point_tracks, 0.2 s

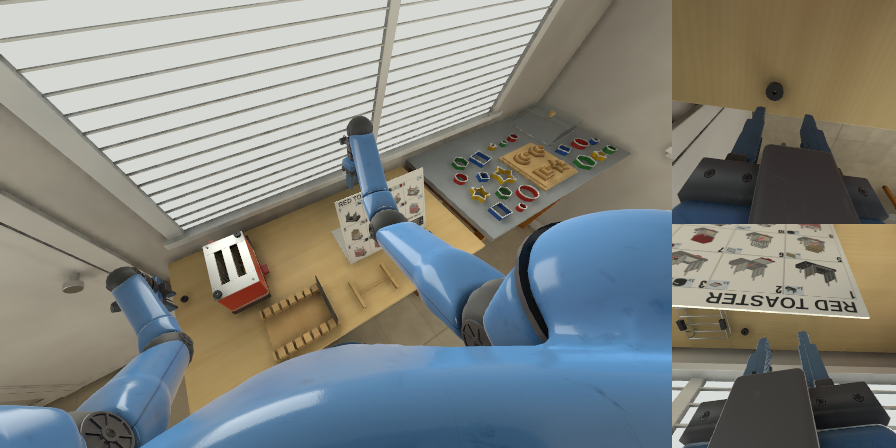R 71 -161 861, 0 56 83, -74 55 -38, 36. L -611 287 831, 0 56 83, 46 73 -50, 46. Base. Camera 914, 0 -56 -83
0: (355.9, 156.0, 0.761)
1: (358.5, 177.7, 0.871)
2: (348.2, 184.8, 0.850)
10: (148.1, 290.0, 0.732)
11: (171.2, 308.5, 0.815)
12: (169.5, 292.3, 0.848)
base: (0.000, 0.000, 0.000)

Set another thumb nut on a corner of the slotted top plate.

0: (356.0, 156.1, 0.760)
1: (358.7, 177.8, 0.870)
2: (348.3, 184.8, 0.850)
10: (148.0, 290.1, 0.731)
11: (171.2, 308.6, 0.814)
12: (169.5, 292.4, 0.847)
base: (0.003, 0.002, -0.042)
